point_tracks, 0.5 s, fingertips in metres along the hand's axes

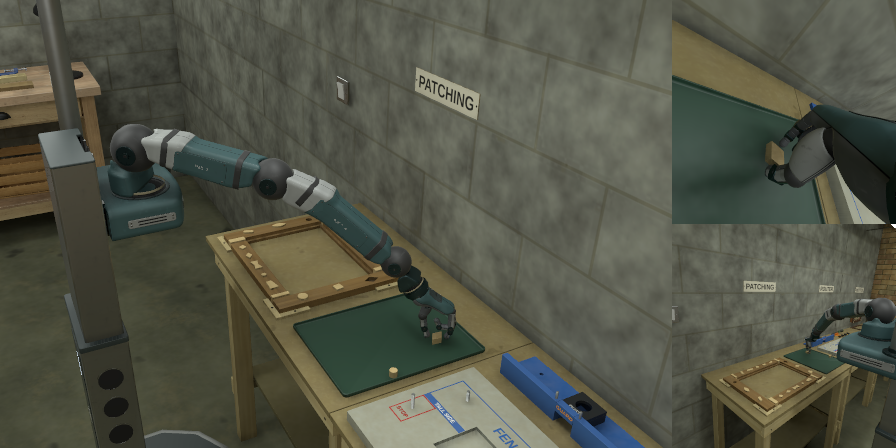R 258 279 1750, -1 90 43, 99 6 -12, 21, tips 15 22 124, 15 72 125, 7 44 74. Base. Camera 1073, 0 -89 -46
0: (439.5, 292.1, 1.698)
1: (428.1, 331.8, 1.752)
2: (444.1, 333.1, 1.748)
3 thumb: (0.015, 0.022, 0.124)
4 index: (0.015, 0.072, 0.125)
5 middle: (0.007, 0.044, 0.074)
base: (0.000, 0.000, 0.000)

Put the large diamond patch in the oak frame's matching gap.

0: (439.7, 292.2, 1.699)
1: (429.6, 332.2, 1.752)
2: (443.0, 333.3, 1.748)
3 thumb: (0.015, 0.027, 0.124)
4 index: (0.015, 0.068, 0.125)
